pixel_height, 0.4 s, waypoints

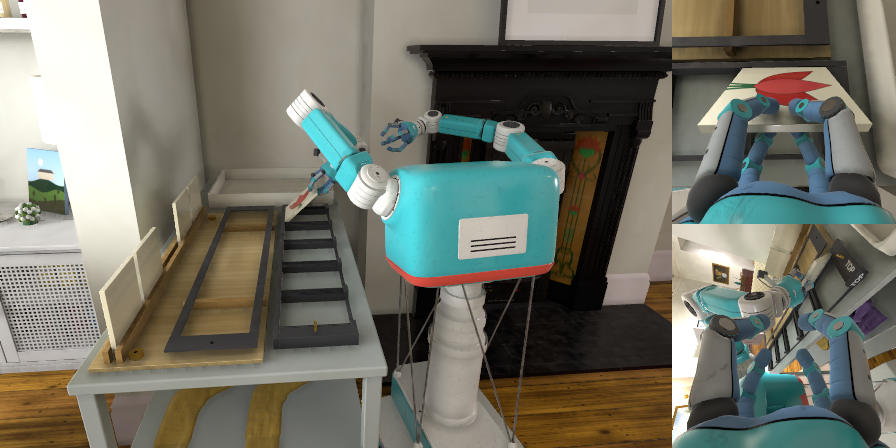R 191 289 1608, -87 28 -41, 42 85 -31, 42, tips 0 -27 123, 27 0 123, 0 28 123, -28 0 123. L -79 444 1481, -70 71 -6, -56 -49 67, 17, tips 0 16 122, 16 0 123, 0 -14 123, -14 0 123. Base. Camera 562, 0 36 93, 100 0 0

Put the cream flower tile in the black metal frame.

R386140273500500500501t500501500i500500500m500501500r499500500 L317195094500498501544t500518501i518500500m500473499r473500499 B500500500
